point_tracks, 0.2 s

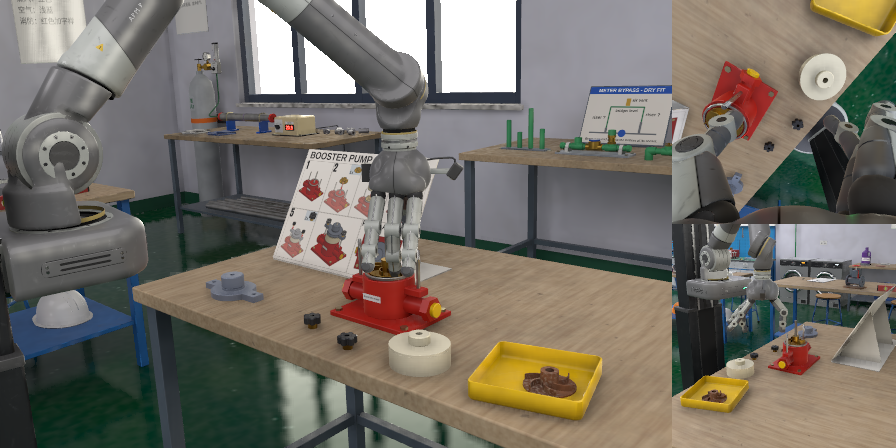R 113 46 1175, 5 97 23, -28 24 -93, 112, tips 0 -69 176, 30 117 164, 0 67 178, -30 125 157. Base. Camera 484, -5 -97 -23
0: (399.6, 180.5, 1.147)
1: (408.5, 240.0, 1.236)
2: (393.8, 261.3, 1.113)
3: (0.000, -0.069, 0.176)
4: (0.030, 0.117, 0.164)
5: (0.000, 0.067, 0.178)
6: (-0.030, 0.125, 0.157)
base: (0.000, 0.000, 0.000)

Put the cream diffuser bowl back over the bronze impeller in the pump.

0: (404.6, 196.5, 1.121)
1: (414.0, 256.0, 1.210)
2: (398.3, 279.6, 1.087)
4: (0.030, 0.121, 0.160)
